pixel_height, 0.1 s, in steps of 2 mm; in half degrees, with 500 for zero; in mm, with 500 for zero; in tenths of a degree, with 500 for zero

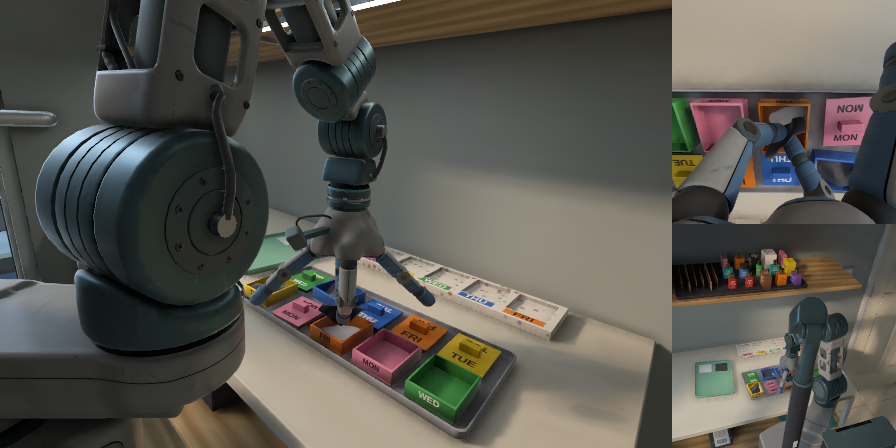R 23 272 471, 1 100 0, -5 0 100, 0, tips 0 -9 157, 126 0 136, 0 10 157, -128 0 134. Base. Camera 1102, 1 28 96, 100 -5 0

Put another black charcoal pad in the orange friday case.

R341319406500500500499t500502499i500500500m500497498r500500499 B500500500
